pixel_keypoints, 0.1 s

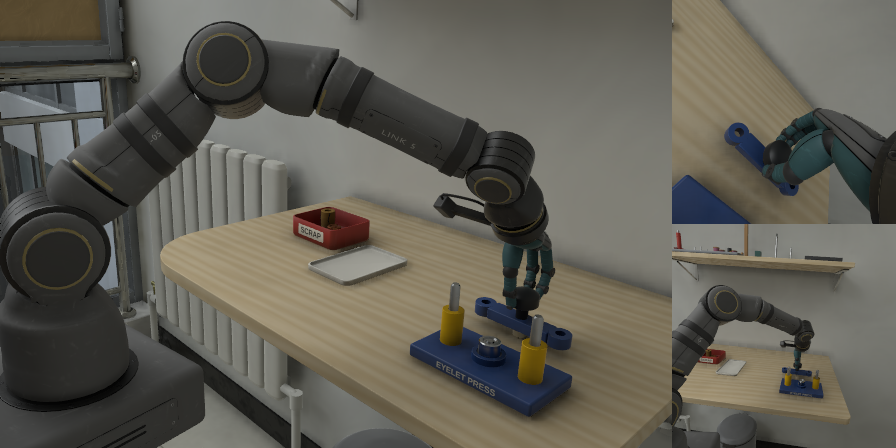R 244 92 825, -2 95 32, 73 -20 65, 32, tips 13 14 104, 18 58 105, 3 59 105. Base. Camera 1255, 2 -95 -32

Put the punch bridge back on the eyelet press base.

R696460495677598501693587490t501522495i499487496m500490497 B500500500
